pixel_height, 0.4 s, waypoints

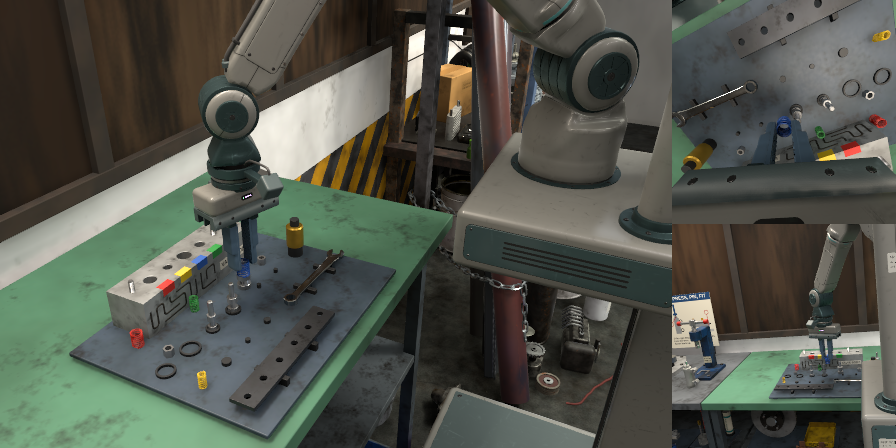R -134 457 744, 1 100 0, -71 1 -71, 18. Base. Camera 556, 0 47 88, 100 0 0

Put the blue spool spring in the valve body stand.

R189233113500469500482 B500500500
